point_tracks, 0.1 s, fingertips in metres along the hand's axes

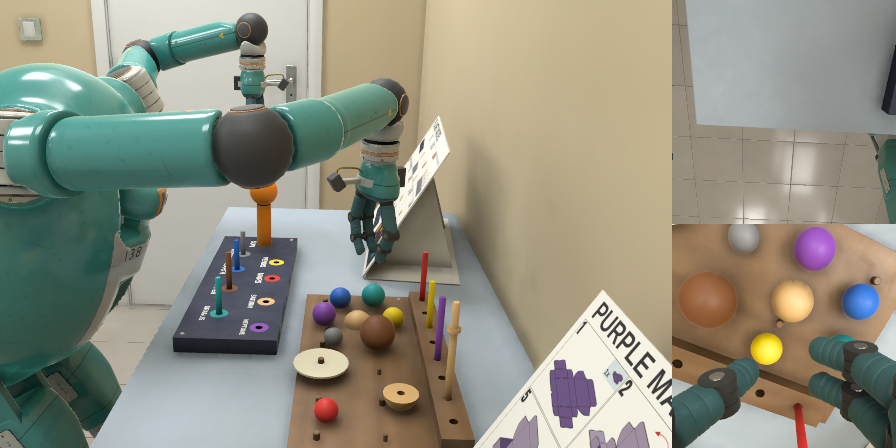R 60 40 1042, -5 94 33, -44 -32 84, 28, tips 0 -23 146, 12 22 147, -12 22 147. L -193 -211 1515, -3 95 32, -1 32 -95, 126, tips 0 75 145, 12 -74 147, -12 -74 147. Base. Camera 508, 3 -95 -32
0: (377.3, 175.7, 1.002)
1: (379.7, 253.2, 1.022)
2: (365.2, 242.7, 1.062)
3 thumb: (0.000, -0.023, 0.146)
4 index: (0.012, 0.022, 0.147)
5 middle: (-0.012, 0.022, 0.147)
10: (251.6, 80.8, 1.477)
11: (248.2, 139.2, 1.446)
12: (256.3, 127.3, 1.585)
13 thumb: (0.000, 0.075, 0.145)
14 index: (0.012, -0.074, 0.147)
15 middle: (-0.012, -0.074, 0.147)
base: (0.000, 0.000, 0.000)

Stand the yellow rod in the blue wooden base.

0: (412.9, 179.8, 0.984)
1: (416.1, 258.6, 1.003)
2: (398.8, 248.1, 1.043)
4 index: (0.012, 0.023, 0.147)
10: (251.6, 80.8, 1.477)
11: (248.2, 139.1, 1.446)
12: (256.3, 127.3, 1.585)
